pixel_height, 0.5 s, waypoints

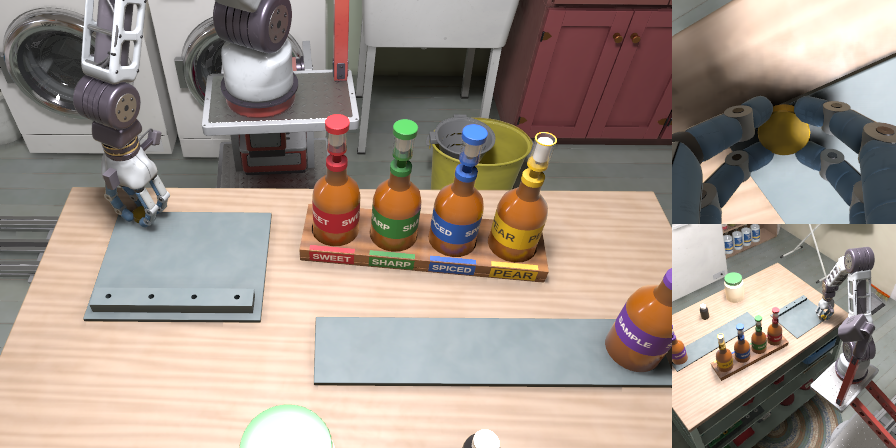R -359 838 815, 0 100 0, 91 0 -41, 14, tips 19 -15 146, 18 15 145, -18 16 145, -18 -16 146. Base. Camera 862, 1 73 68, 100 -1 0

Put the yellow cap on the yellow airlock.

R194163157500500500486t499511495i500483493m500483493r500518493 B500500500
